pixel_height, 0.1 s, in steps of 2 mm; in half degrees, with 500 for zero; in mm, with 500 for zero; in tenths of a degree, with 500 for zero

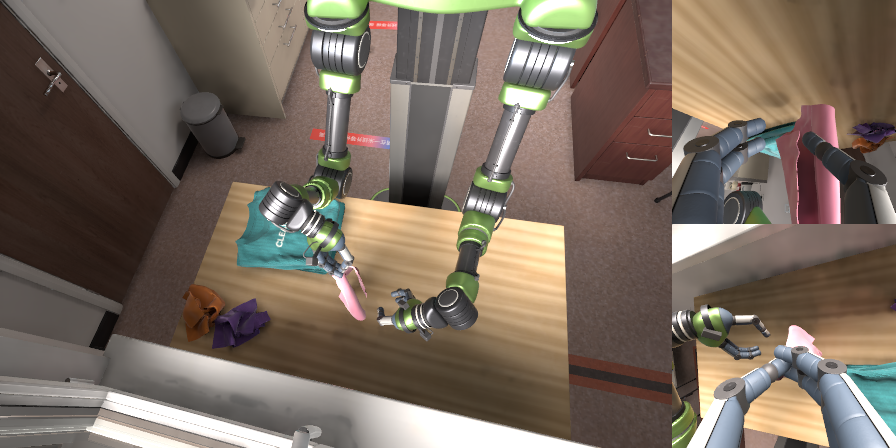R -92 898 320, 21 91 -37, -94 29 19, 0, tips 0 0 143, 12 -2 145, -12 4 147. L 27 1065 273, -40 79 46, -78 -4 -62, 40, tips 0 29 146, 12 -28 147, -12 -28 147. Base. Camera 2022, -10 89 44, 99 11 0

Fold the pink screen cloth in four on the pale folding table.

R338270563500489500500t500525482i500480488m500476486 L383305479505501499499t500500500i500500500m500500500 B500500500
